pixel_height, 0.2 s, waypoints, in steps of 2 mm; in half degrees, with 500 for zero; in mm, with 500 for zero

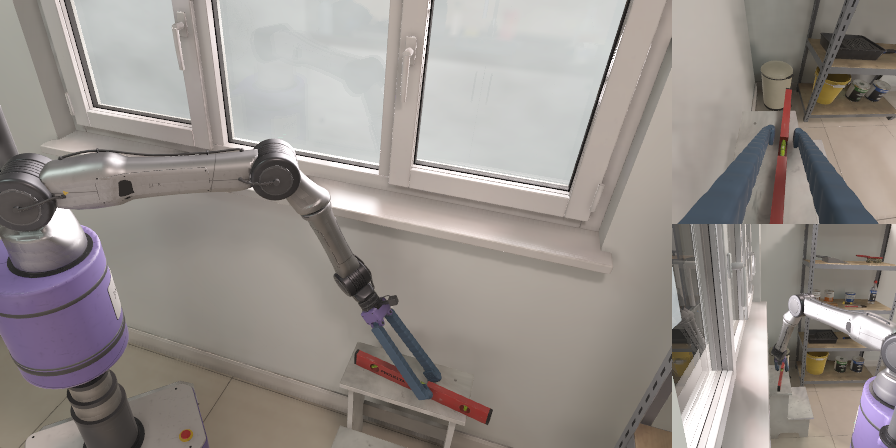R 295 1303 1007, 58 74 -34, -50 0 -86, 48. Camera 1853, 1 58 82, 100 -1 0

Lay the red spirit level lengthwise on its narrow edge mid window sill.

R429386269500500499500
